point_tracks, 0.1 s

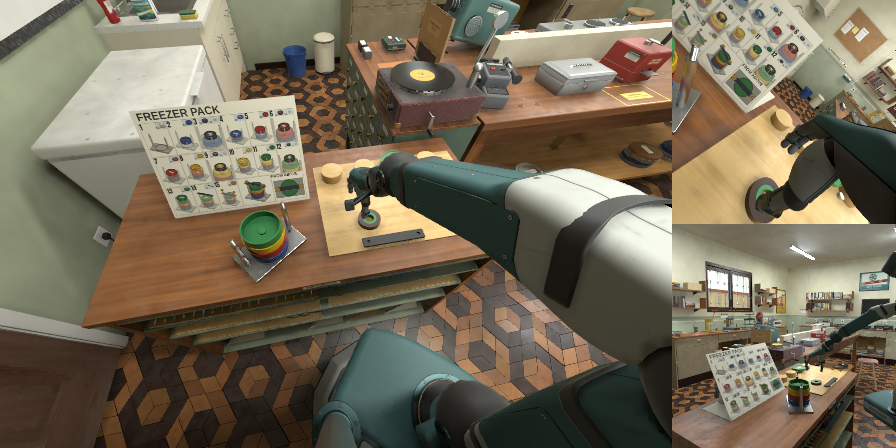R 59 -61 628, 0 53 85, -29 -81 51, 73, tips 15 3 124, 21 91 126, 4 90 126. Base. Head 30 56. Camera 1421, 0 -56 -83
0: (361.8, 167.1, 0.526)
1: (363.5, 213.8, 0.604)
2: (351.6, 187.2, 0.651)
3: (0.015, 0.003, 0.124)
4: (0.021, 0.091, 0.126)
5: (0.004, 0.090, 0.126)
base: (0.000, 0.000, 0.000)
head: (0.518, 0.976)

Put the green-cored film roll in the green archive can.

0: (375.1, 170.7, 0.550)
1: (374.0, 216.3, 0.625)
2: (364.1, 190.4, 0.675)
4: (0.021, 0.091, 0.125)
